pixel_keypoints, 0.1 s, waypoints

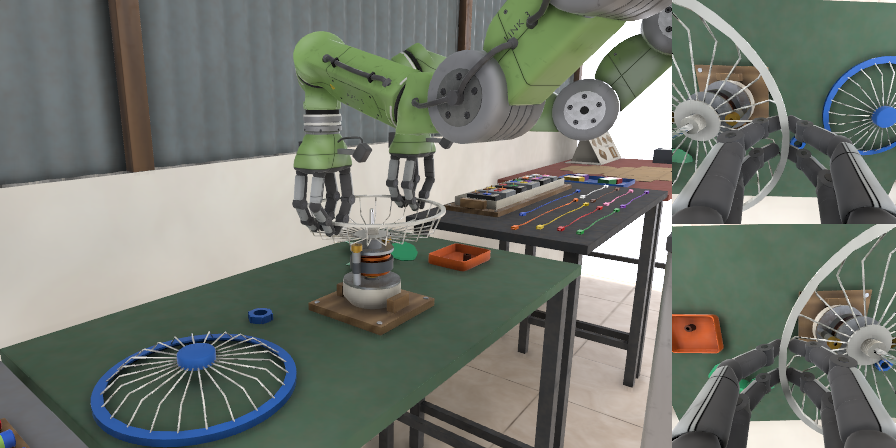R 149 -45 1023, 1 97 23, -67 18 -72, 3, tips 19 -6 146, 18 13 147, -18 8 146, -18 -6 146. L -18 2 843, 2 97 24, -66 19 -73, 0, tips 19 7 146, 18 -6 146, -18 -13 147, -18 5 146. Base. Camera 1143, -1 -97 -23

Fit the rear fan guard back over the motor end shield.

R575374500578464502569466498t500498500i500502500m500502500r500498500 L486390501483502498493498503t500503500i500498500m500498500r500503500 B500500500
